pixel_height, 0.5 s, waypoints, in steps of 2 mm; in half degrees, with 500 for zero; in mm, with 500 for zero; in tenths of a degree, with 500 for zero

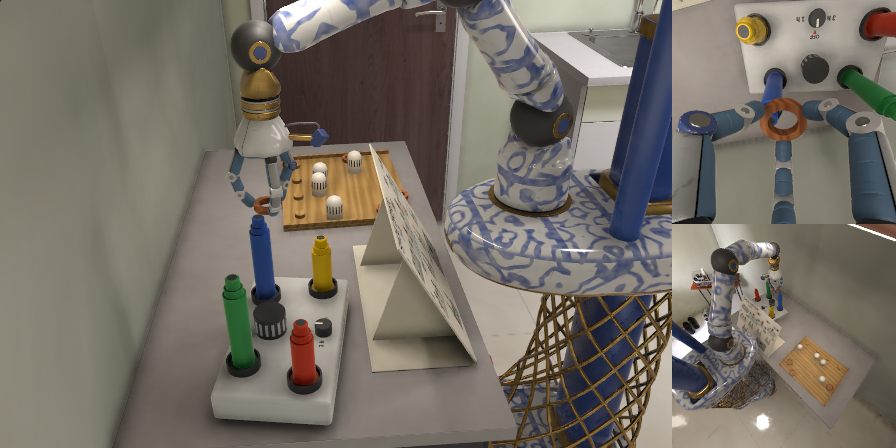R -128 477 881, -2 100 -1, -62 -2 -79, 41, tips 0 -29 146, 25 14 146, -25 14 146. Base. Camera 1552, -2 51 86, 100 3 0

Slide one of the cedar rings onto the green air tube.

R233249534499499501485t500509497i487493495m513493495 B500500500
